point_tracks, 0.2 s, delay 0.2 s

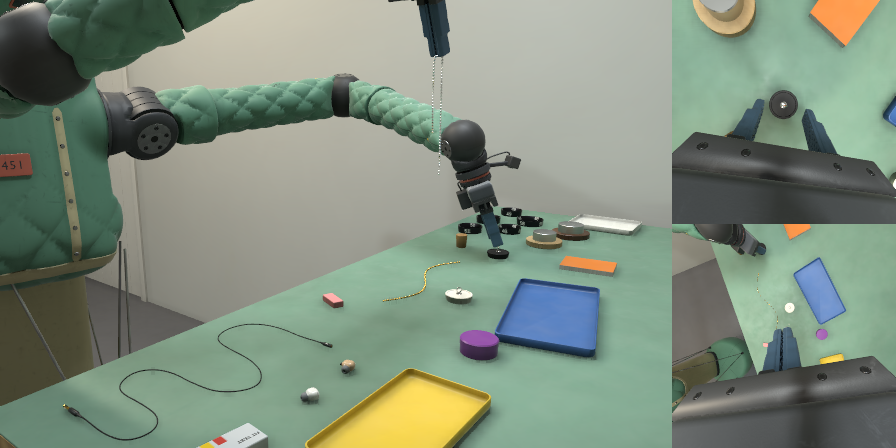R 147 -253 818, 25 84 48, 73 16 -66, 1. L 328 26 1191, 35 92 18, -12 23 -96, 54. Camera 349, -1 -97 -23
0: (423.2, -43.9, 0.761)
1: (431.8, 46.1, 0.825)
2: (444.5, 45.4, 0.811)
10: (475.4, 181.5, 1.169)
11: (496.0, 240.1, 1.155)
12: (490.9, 231.0, 1.226)

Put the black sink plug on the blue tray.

0: (423.3, -43.8, 0.761)
1: (432.2, 46.1, 0.825)
2: (444.2, 45.5, 0.811)
10: (479.3, 192.7, 1.174)
11: (499.9, 251.3, 1.159)
12: (494.6, 241.5, 1.231)
